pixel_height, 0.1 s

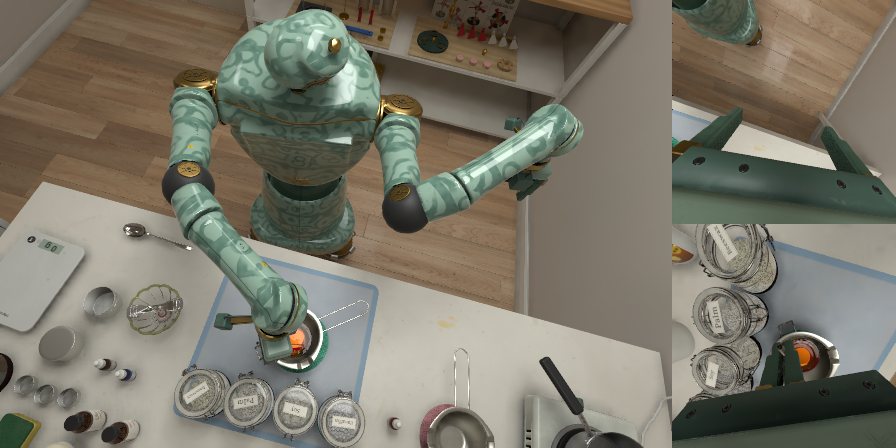R -75 773 103, -17 97 -15, -30 9 95, 5. L 427 673 430, 0 100 0, 100 0 -8, 110. Base. Camera 913, 8 89 44, 100 -9 0

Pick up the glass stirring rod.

R264327140500500500495 L495191240
